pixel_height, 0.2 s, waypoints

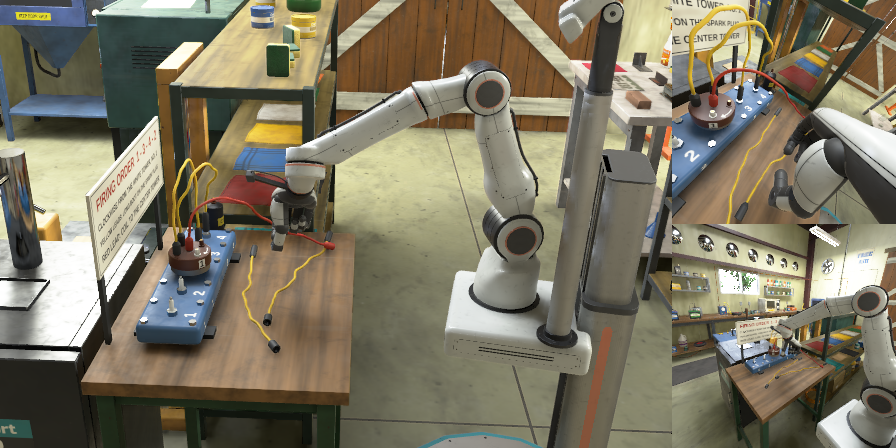R -132 832 1638, -18 98 -8, -7 7 99, 16, tips 24 40 155, 24 93 157, 9 62 105, -14 57 94, -30 56 84. Base. Camera 1007, 1 43 90, 100 -2 0

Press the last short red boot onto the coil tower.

R292244166500493482499t500500500i500499500m500500500r500500499l500499499 B500500500
